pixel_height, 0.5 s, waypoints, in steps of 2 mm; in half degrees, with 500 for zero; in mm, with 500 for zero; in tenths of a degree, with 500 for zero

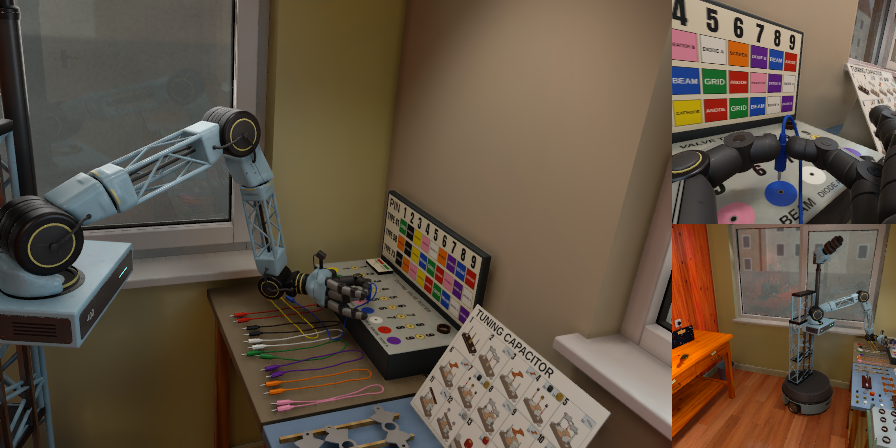R 148 730 1444, 95 -12 -30, -30 -2 -95, 4, tips 0 -16 158, 30 94 177, 0 12 160, -30 94 176. Base. Camera 1631, 3 35 94, 100 -8 0

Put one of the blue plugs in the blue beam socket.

R368291448500500499496t500506497i500500500m500490494r500500500 B500500500
